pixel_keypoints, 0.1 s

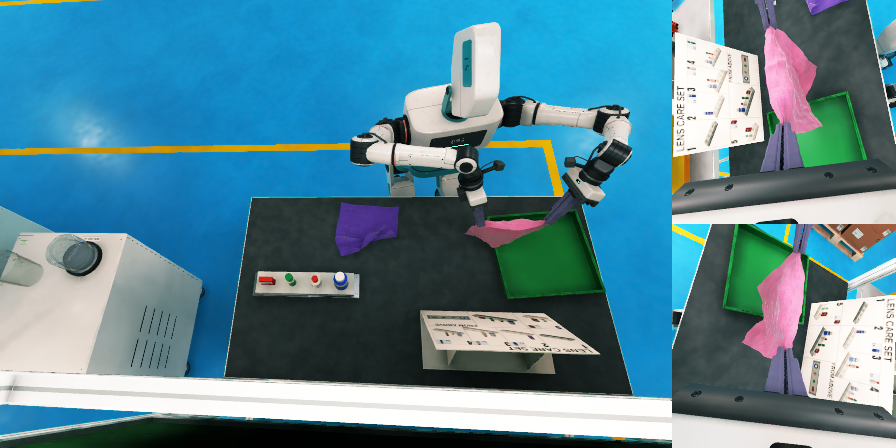R 471 -7 1161, 40 67 63, -2 69 -72, 2. L 688 -14 1145, -28 69 66, 3 -69 73, 2. Base. Camera 1375, -8 -41 -91

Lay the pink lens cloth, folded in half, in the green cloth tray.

R657460495660495496664505489 L759451496731492491733496497 B500500500
